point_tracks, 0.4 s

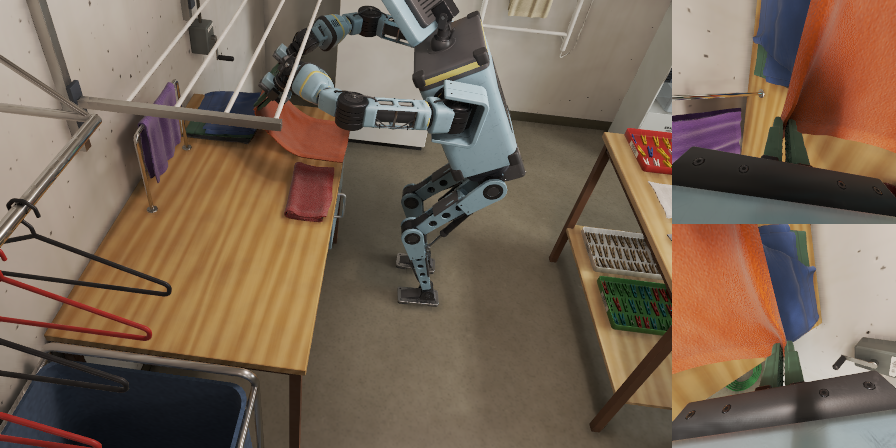R -252 -587 2087, -69 47 55, -71 -58 -41, 5. L -282 -432 1923, -70 47 54, 70 57 42, 6. Base. Camera 1994, 6 -72 -69
0: (291.0, 54.8, 2.021)
1: (273.6, 76.4, 2.092)
2: (268.9, 72.1, 2.082)
10: (278.7, 84.2, 1.858)
11: (260.2, 106.7, 1.929)
12: (254.8, 101.9, 1.918)
base: (0.000, 0.000, 0.000)

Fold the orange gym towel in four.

0: (289.5, 52.6, 2.016)
1: (270.8, 73.3, 2.084)
2: (267.0, 69.6, 2.076)
10: (277.0, 81.8, 1.854)
11: (257.8, 104.0, 1.923)
12: (252.1, 98.8, 1.911)
